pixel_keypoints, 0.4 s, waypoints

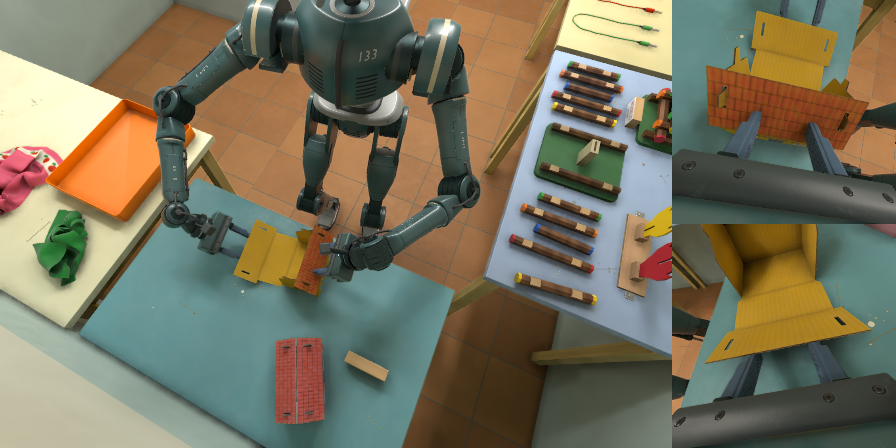R -264 68 977, 77 44 47, -27 88 -38, 57. L -38 96 883, -60 16 78, 28 -88 39, 55. Base. Camera 945, -3 -41 -91

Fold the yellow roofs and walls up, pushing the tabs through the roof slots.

R384510475428518474418555474 L513548507489536505482571509 B500500500
